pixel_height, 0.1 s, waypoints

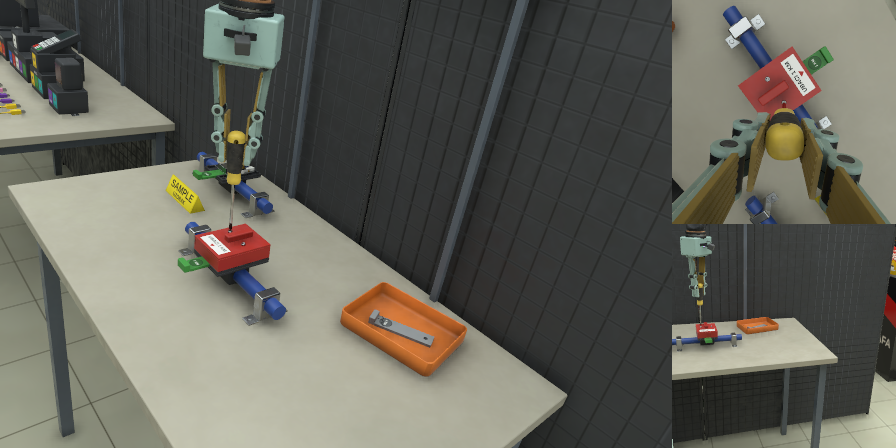R -126 377 947, 0 100 0, -100 0 4, 32. Base. Camera 651, 7 47 88, 99 -16 0

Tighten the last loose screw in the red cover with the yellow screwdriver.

R235148273500459500491 B500499500
